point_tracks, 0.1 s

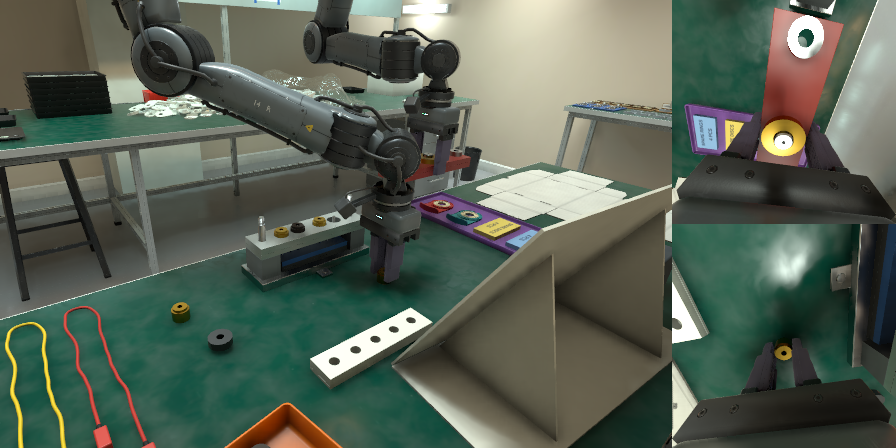R 86 80 730, -4 91 42, -61 -35 71, 25. L 193 -127 880, -4 91 42, -61 -35 71, 58. Base. Camera 1179, 3 -91 -42
0: (390.0, 205.5, 0.680)
1: (392.7, 274.0, 0.714)
2: (375.2, 263.1, 0.745)
10: (433.6, 105.8, 0.830)
11: (412.2, 159.1, 0.907)
12: (440.4, 168.3, 0.852)
base: (0.000, 0.000, 0.000)

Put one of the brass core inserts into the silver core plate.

0: (390.4, 202.4, 0.677)
1: (388.1, 268.2, 0.720)
2: (380.2, 263.4, 0.734)
10: (434.1, 104.2, 0.828)
11: (414.3, 158.4, 0.903)
12: (438.9, 166.3, 0.855)
